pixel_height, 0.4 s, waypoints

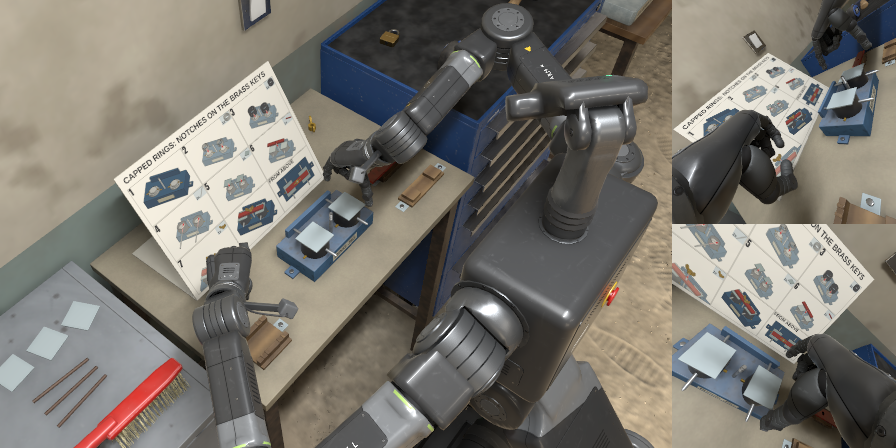R 27 1028 905, 0 100 0, -78 0 63, 64, tips 15 -8 124, 15 100 125, 6 43 75, -10 40 66, -22 39 59. L -165 1036 696, -2 91 41, 5 41 -91, 9, tips 17 -30 106, 18 -64 108, 6 -44 74, -10 -40 66, -21 -39 59. Base. Camera 1157, 0 78 62, 100 0 0

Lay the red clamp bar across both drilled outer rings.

R365173105508500509469t501522485i501477482m500500500r500500500l500500500 L244275120500500500499t500500500i500500500m500500500r500500500l500501501 B500500500
